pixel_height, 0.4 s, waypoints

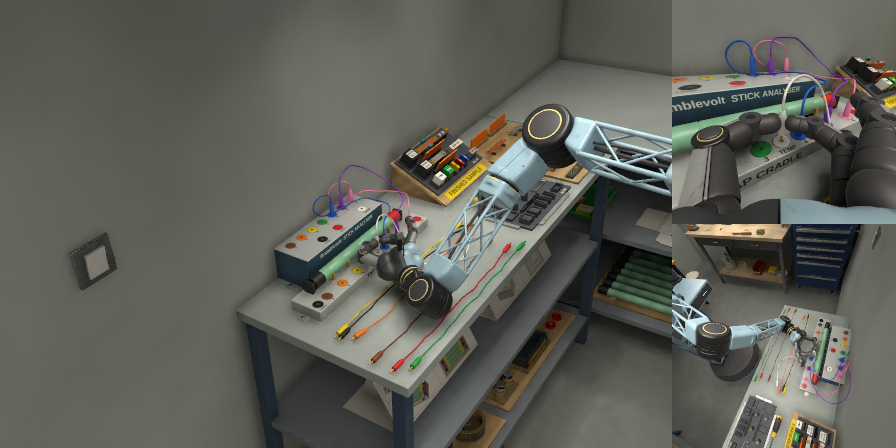R 39 1033 1580, -38 2 93, 93 0 38, 4, tips 0 -16 159, 30 94 176, 0 11 160, -30 95 176. Base. Camera 1099, -4 52 85, 100 7 0

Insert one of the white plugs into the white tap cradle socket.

R377241062500500500496t500519486i500500500m500472480 B500500500
